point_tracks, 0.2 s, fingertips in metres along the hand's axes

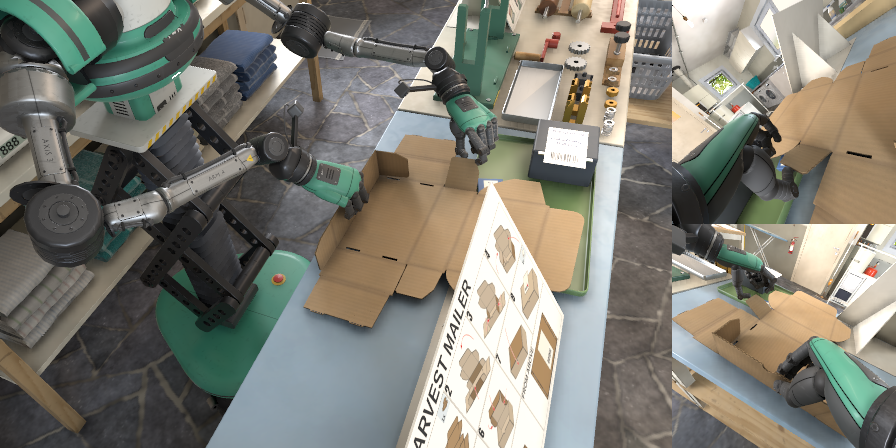R 31 -50 1046, 24 41 88, 95 9 -30, 0, tips 16 38 123, 22 51 125, 5 49 123, -12 46 120, -28 50 109. L 279 -123 1086, 24 89 39, -28 -32 91, 26, tips 15 -18 106, 16 -75 107, 6 -44 74, -10 -40 66, -21 -39 60. Base. Camera 784, -9 -68 -73
0: (336.5, 166.7, 0.940)
1: (345.9, 196.9, 1.049)
2: (355.7, 197.7, 1.043)
3 thumb: (0.016, 0.038, 0.123)
4 index: (0.022, 0.051, 0.125)
5 middle: (0.005, 0.049, 0.123)
6 ring: (-0.012, 0.046, 0.120)
7 little: (-0.028, 0.050, 0.109)
10: (463.0, 105.3, 1.040)
11: (466.1, 160.3, 1.107)
12: (477.5, 165.2, 1.065)
13 thumb: (0.015, -0.018, 0.106)
14 index: (0.016, -0.075, 0.107)
15 middle: (0.006, -0.044, 0.074)
16 ring: (-0.010, -0.040, 0.066)
17 little: (-0.021, -0.039, 0.060)
base: (0.000, 0.000, 0.000)

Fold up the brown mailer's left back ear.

0: (337.0, 172.0, 0.950)
1: (346.0, 201.5, 1.059)
2: (355.7, 202.4, 1.053)
3 thumb: (0.016, 0.068, 0.109)
4 index: (0.019, 0.032, 0.116)
5 middle: (0.005, 0.041, 0.117)
6 ring: (-0.012, 0.044, 0.119)
10: (461.5, 106.4, 1.013)
11: (464.9, 160.6, 1.086)
12: (477.7, 166.3, 1.047)
13 thumb: (0.017, -0.019, 0.106)
15 middle: (0.006, -0.043, 0.074)
17 little: (-0.022, -0.039, 0.060)
